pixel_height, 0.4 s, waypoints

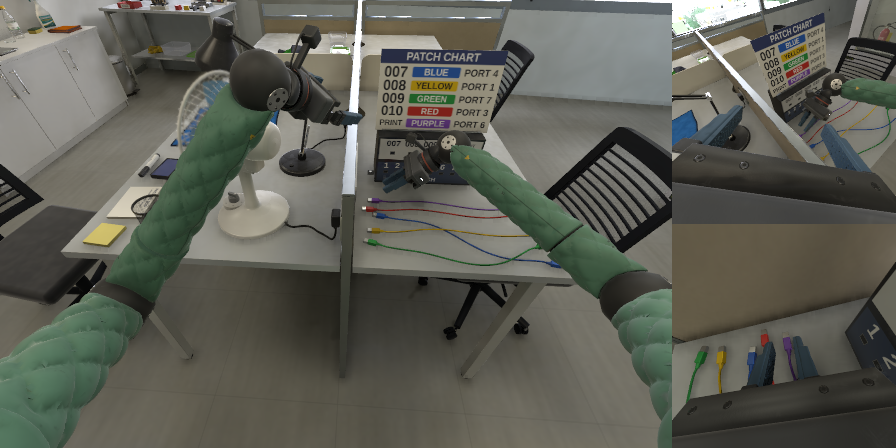R 154 557 752, -76 65 7, 9 0 100, 26. L -1 251 628, 53 42 74, 65 36 -67, 110. Base. Camera 626, 0 69 72, 100 0 0

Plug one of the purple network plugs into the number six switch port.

R377197017499499500500 L335099375500500500500 B500500500
